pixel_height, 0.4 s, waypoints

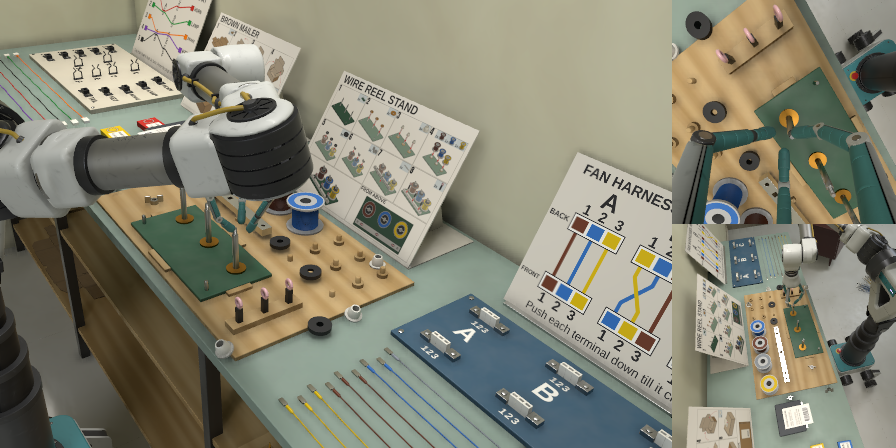R -144 633 1072, -1 100 0, -89 -1 46, 23, tips 0 -19 198, 15 9 198, -16 9 198. Base. Camera 747, 2 50 86, 100 -5 0

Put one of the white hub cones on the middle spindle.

R287192175500500500510t500496501i505503501m495503502 B500500500
